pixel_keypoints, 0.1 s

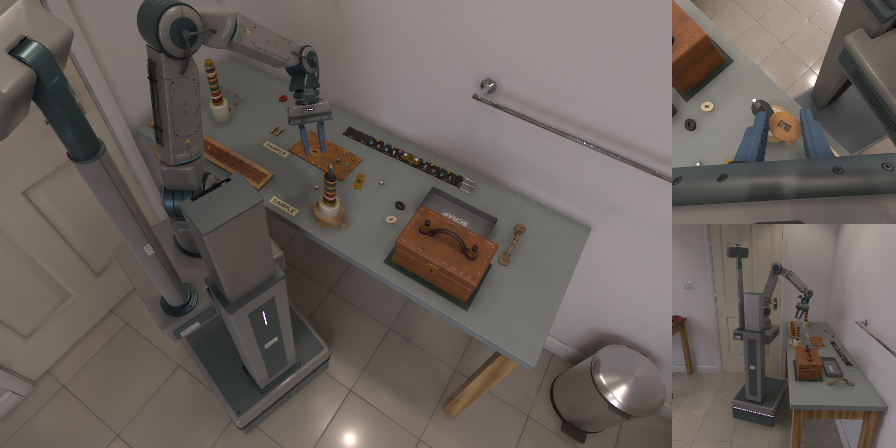R -56 -198 1165, 14 94 31, -96 20 -18, 32. Base. Camera 1118, 3 -57 -82

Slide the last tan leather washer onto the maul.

R486333487497402483482404488 B500500500
